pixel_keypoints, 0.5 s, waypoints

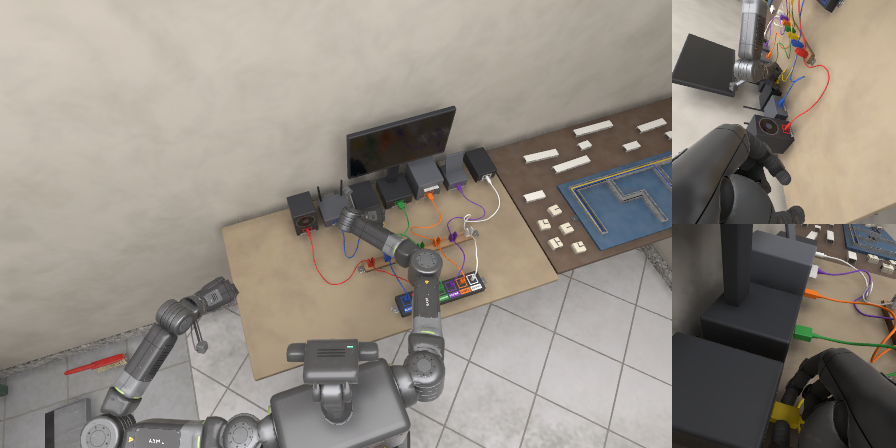R 128 -33 1659, -7 9 99, 98 -20 9, 5, tips 18 32 106, 19 60 109, 7 45 63, -10 43 56, -22 42 51. L -327 209 1310, -14 5 99, -89 44 -15, 12, tips 15 -28 124, 15 -66 125, 6 -43 74, -10 -41 66, -22 -39 59. Base. Camera 1461, -4 -48 -88

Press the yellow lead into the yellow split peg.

R544478458533485460542481461t500494500i498508499m500499506r500499503l500499503 L384611500383609500395599501t500500500i500500500m500500500r500500500l501500499 B500500500
